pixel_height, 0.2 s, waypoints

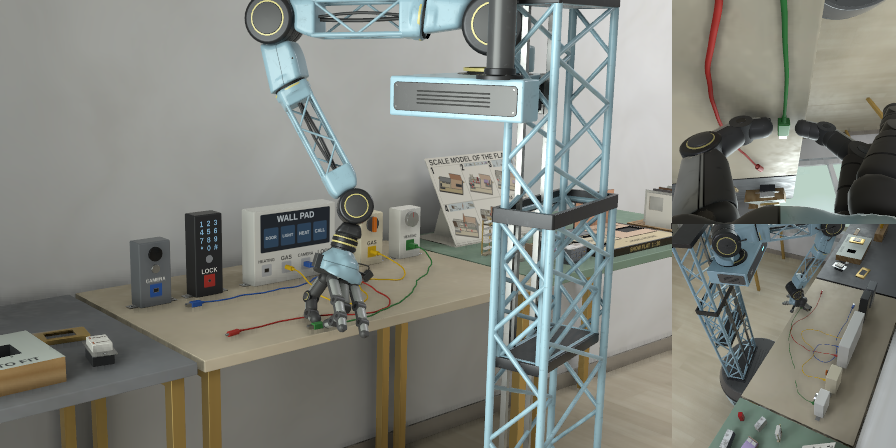R -30 631 2003, -27 93 -26, 55 -7 -83, 27, tips 0 -26 158, 30 125 157, 0 24 160, -30 125 157. Base. Camera 638, 0 20 98, 100 -1 0

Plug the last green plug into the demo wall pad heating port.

R320324006500500500501t500500500i500501500m500500500r500500501 B500500501
